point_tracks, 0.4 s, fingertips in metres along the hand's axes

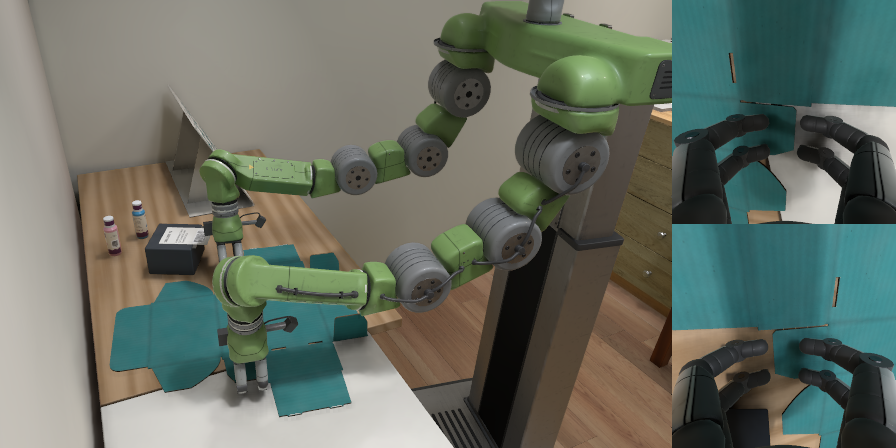R -249 117 1310, 3 94 33, 26 31 -92, 30, tips 18 -23 130, 18 23 131, -18 23 131, -18 -23 130. L -164 280 1033, -7 76 65, 25 64 -72, 30, tips 18 23 131, 18 -23 131, -18 -23 131, -18 23 131. Base. Camera 773, 2 -87 -50
0: (226.0, 224.9, 1.270)
1: (230.1, 268.1, 1.332)
2: (231.8, 276.3, 1.287)
3 thumb: (0.018, -0.023, 0.130)
4 index: (0.018, 0.023, 0.131)
5 middle: (-0.018, 0.023, 0.131)
6 ring: (-0.018, -0.023, 0.130)
10: (245.5, 331.8, 0.954)
11: (249.9, 383.0, 1.014)
12: (246.3, 360.7, 1.051)
13 thumb: (0.018, 0.023, 0.131)
14 index: (0.018, -0.023, 0.131)
15 middle: (-0.018, -0.023, 0.131)
16 ring: (-0.018, 0.023, 0.131)
base: (0.000, 0.000, 0.000)

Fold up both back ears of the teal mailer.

0: (227.0, 229.9, 1.271)
1: (230.8, 272.8, 1.334)
2: (232.6, 281.3, 1.288)
10: (246.3, 334.2, 0.964)
11: (250.4, 385.0, 1.024)
12: (246.8, 362.8, 1.060)
14 index: (0.018, -0.022, 0.131)
15 middle: (-0.018, -0.022, 0.131)
16 ring: (-0.018, 0.022, 0.131)
